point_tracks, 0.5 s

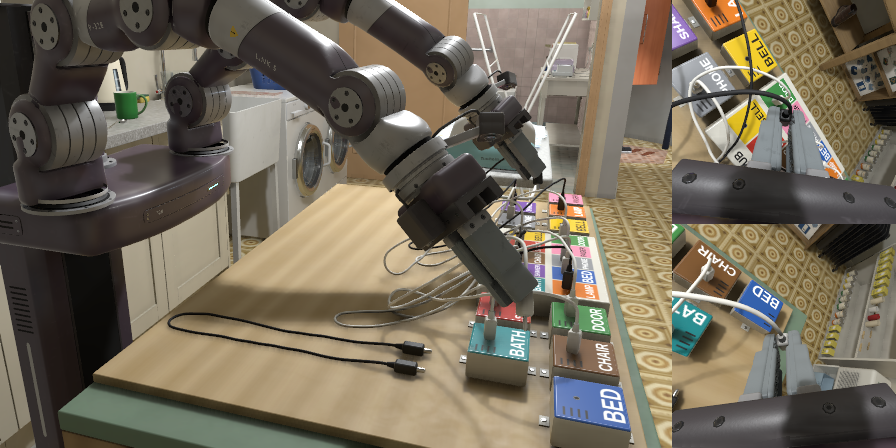R 163 57 543, 61 79 -11, 25 -32 -91, 12. L 322 -91 971, 65 75 15, 36 -12 -93, 12. Base. Camera 390, 0 -95 -32
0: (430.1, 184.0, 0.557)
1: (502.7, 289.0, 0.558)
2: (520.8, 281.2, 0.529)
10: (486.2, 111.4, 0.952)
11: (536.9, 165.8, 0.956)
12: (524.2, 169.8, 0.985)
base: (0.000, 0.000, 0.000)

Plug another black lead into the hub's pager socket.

0: (486.5, 241.2, 0.550)
1: (569.9, 332.3, 0.561)
2: (572.7, 341.3, 0.542)
10: (512.1, 128.2, 0.905)
11: (563.9, 187.2, 0.903)
12: (562.5, 184.0, 0.922)
